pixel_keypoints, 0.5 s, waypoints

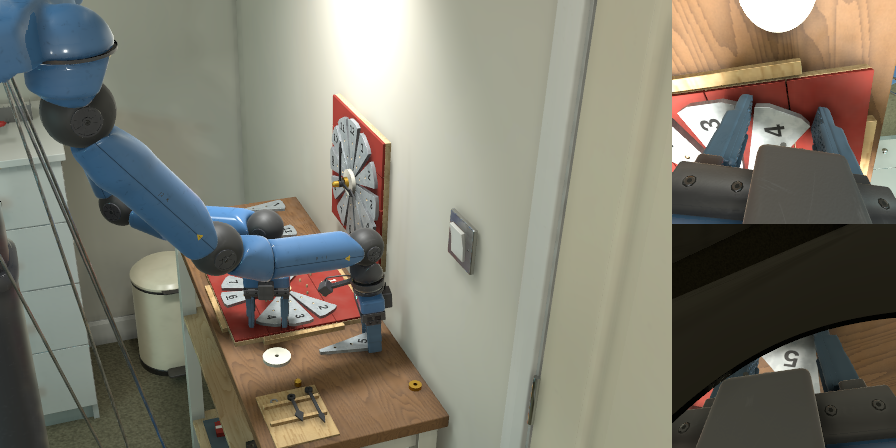R 75 239 1858, 8 87 48, 16 47 -87, 53. L -145 204 1884, -1 88 47, -100 0 -1, 59. Base. Camera 1106, 1 -88 -47

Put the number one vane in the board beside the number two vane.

R510577495502637492524656504 L430523506413599502450595507 B500500500
